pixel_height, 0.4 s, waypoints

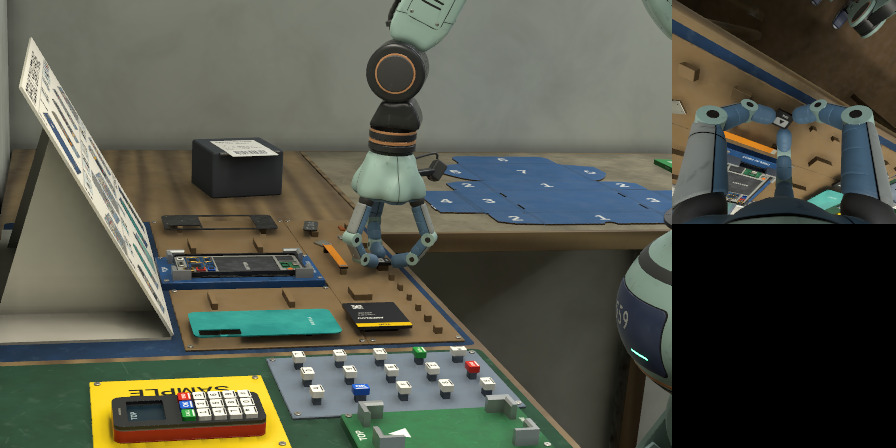R 84 427 1381, -1 100 1, 23 1 -97, 22, tips 0 -19 133, 17 10 133, -16 10 133. Base. Camera 435, 1 26 96, 100 -6 0

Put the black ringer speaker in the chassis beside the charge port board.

R381262009500500500483t500501499i497498498m503498498
